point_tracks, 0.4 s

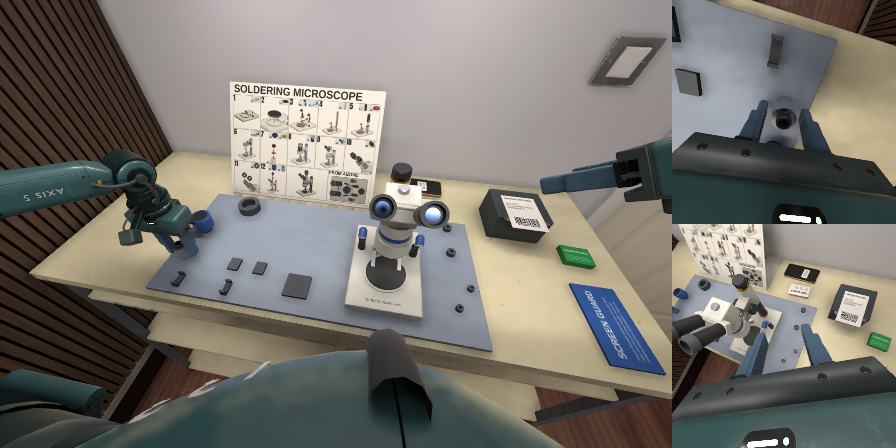R 289 -55 316, -25 2 97, 93 -26 25, 48. L -352 56 586, 0 70 72, -98 -12 12, 44. Base. Head 10 46. Camera 1345, 0 -70 -72
0: (745.1, 150.1, 0.200)
1: (549.7, 184.7, 0.307)
2: (588.6, 172.8, 0.324)
10: (154.7, 208.6, 0.500)
11: (168.6, 245.4, 0.590)
12: (194.1, 249.3, 0.582)
base: (0.000, 0.000, 0.000)
head: (0.173, 0.802)

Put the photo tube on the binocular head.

10: (154.7, 209.9, 0.500)
11: (168.6, 246.4, 0.590)
12: (194.0, 250.4, 0.582)
head: (0.171, 0.801)
